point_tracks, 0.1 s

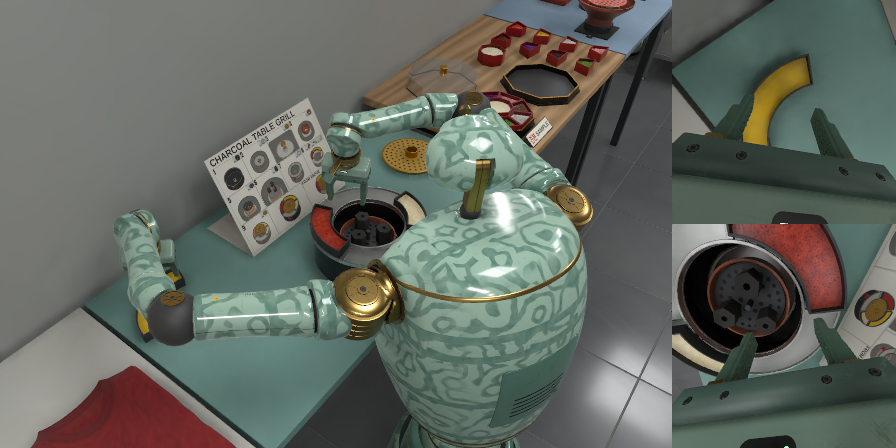R 27 -67 1511, 3 68 73, -97 -16 19, 71. L -416 113 1414, -5 47 88, 99 -8 10, 72. Base. Camera 1130, 0 -74 -67
0: (345.2, 159.6, 1.423)
1: (363.8, 198.9, 1.502)
2: (328.2, 193.2, 1.519)
10: (145.2, 249.3, 1.308)
11: (176.7, 269.8, 1.419)
12: (136.7, 273.4, 1.409)
base: (0.000, 0.000, 0.000)

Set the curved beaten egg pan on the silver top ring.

0: (351.5, 153.8, 1.438)
1: (368.8, 195.8, 1.509)
2: (335.1, 186.8, 1.536)
10: (135.9, 255.7, 1.307)
11: (170.3, 278.2, 1.412)
12: (131.1, 277.7, 1.413)
